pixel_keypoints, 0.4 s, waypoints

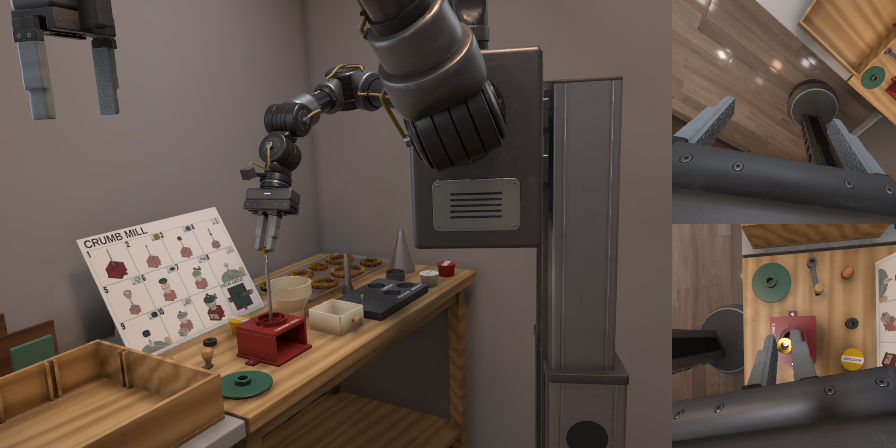R -150 45 1336, -13 96 -24, -91 -2 41, 17. L -276 -127 678, 6 98 20, 19 -21 96, 110. Base. Camera 539, -6 -98 -20

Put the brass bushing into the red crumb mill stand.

R439455501433535503425535498 L227149501 B500500500
